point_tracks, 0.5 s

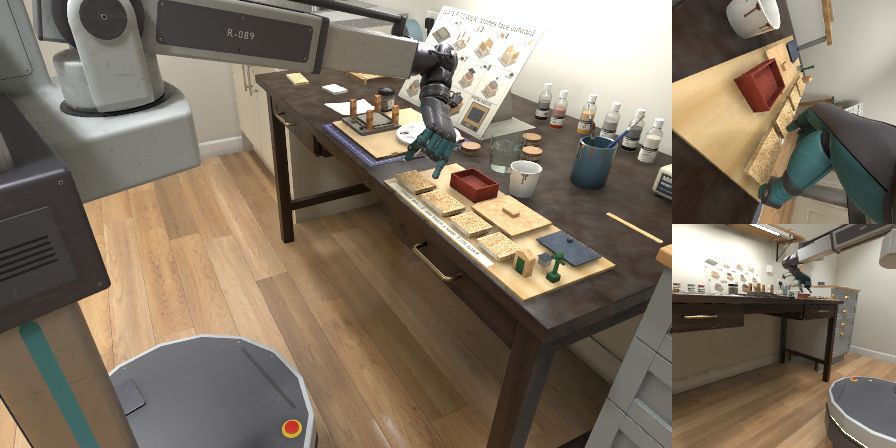R 187 -128 1028, -46 84 29, 41 49 -77, 56, tips 15 -4 122, 15 98 120, 6 36 86, -9 32 78, -18 32 70. Base. Camera 1267, -2 -84 -54
0: (451.7, 113.4, 0.993)
1: (412.6, 156.9, 1.057)
2: (431.9, 170.9, 0.999)
3: (0.015, -0.004, 0.122)
4: (0.015, 0.098, 0.120)
5: (0.006, 0.036, 0.086)
6: (-0.009, 0.032, 0.078)
7: (-0.018, 0.032, 0.070)
base: (0.000, 0.000, 0.000)

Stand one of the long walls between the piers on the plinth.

0: (451.7, 118.1, 0.998)
1: (412.7, 161.2, 1.062)
2: (432.2, 175.5, 1.003)
3: (0.015, -0.003, 0.122)
4: (0.015, 0.099, 0.120)
6: (-0.009, 0.031, 0.077)
